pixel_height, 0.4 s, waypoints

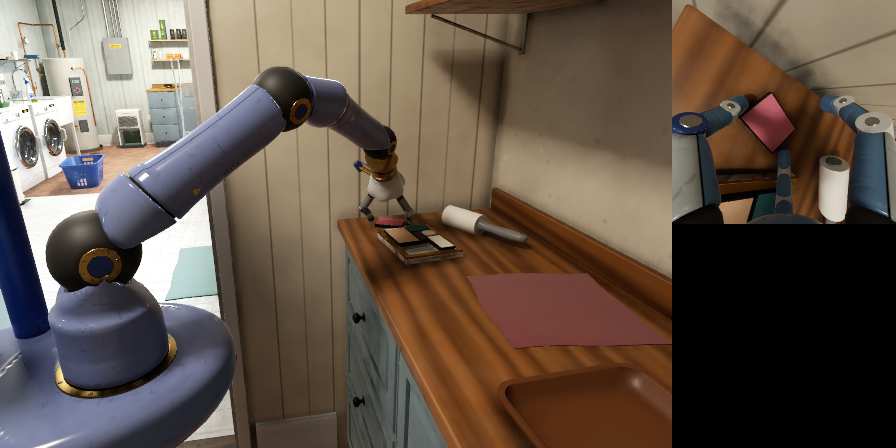R 134 369 1114, 18 80 57, 95 -29 10, 90, tips 0 -53 147, 46 26 147, -46 27 147. Base. Camera 409, -1 34 94, 100 2 0

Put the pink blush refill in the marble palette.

R390214027500500500494t500504500i497498500m503498500 B500500500
